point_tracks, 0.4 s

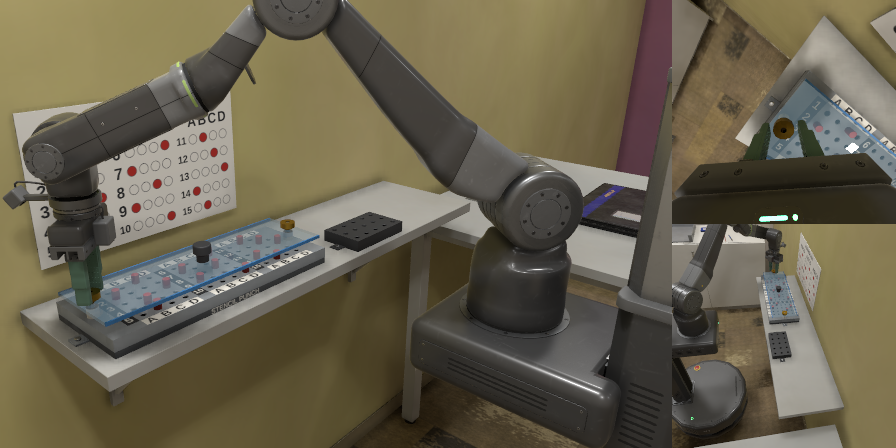R -369 98 908, -1 93 36, -3 -36 93, 39. Base. Camera 498, 1 -93 -36
0: (77.1, 213.4, 0.865)
1: (81.6, 298.0, 0.880)
2: (95.4, 280.0, 0.935)
base: (0.000, 0.000, 0.000)

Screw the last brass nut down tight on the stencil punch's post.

0: (77.0, 213.8, 0.865)
1: (84.5, 294.7, 0.891)
2: (92.9, 283.7, 0.924)
